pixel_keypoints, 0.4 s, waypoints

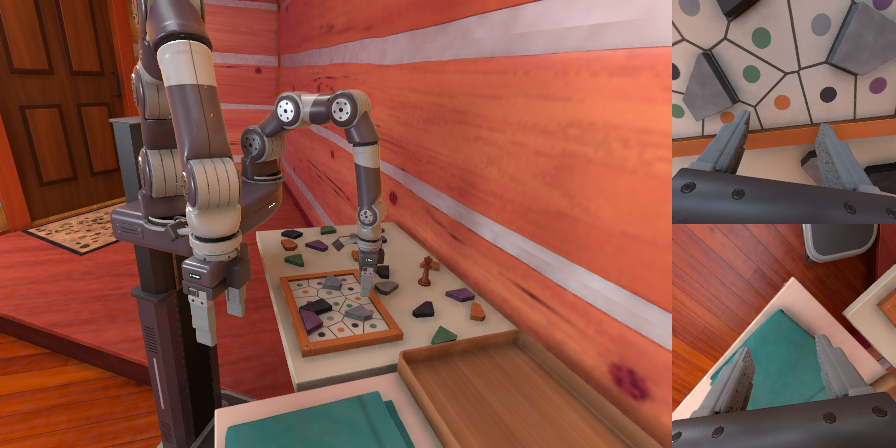R -178 152 564, -6 92 38, 33 -34 88, 65. L 83 177 1047, -6 93 37, 1 -37 93, 69. Base. Camera 614, 5 -92 -38

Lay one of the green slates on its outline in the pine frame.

R381540501368668500401621500 L534512591523555581537574595 B500500500
